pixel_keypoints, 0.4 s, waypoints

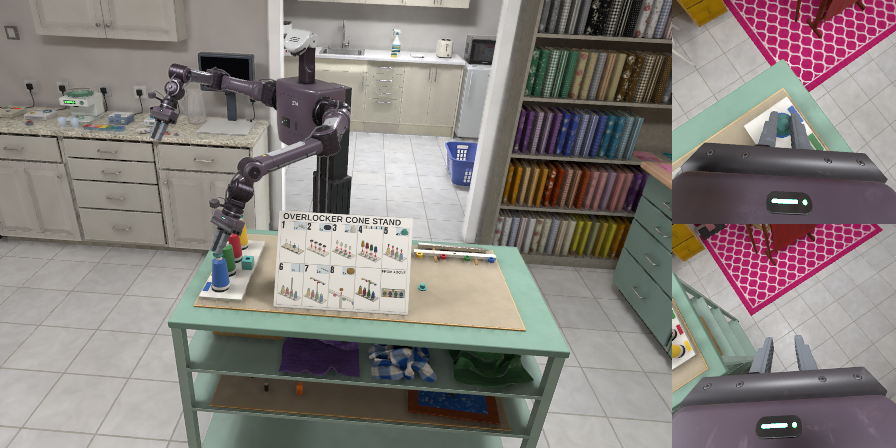R -745 -362 2038, -35 93 -5, -83 -28 48, 30. L -390 83 1607, -39 92 5, -72 -34 61, 17. Base. Camera 1808, 4 -89 -46

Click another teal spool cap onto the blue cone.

R330330498323371498316368498 L394489499377536497382541501 B500500499
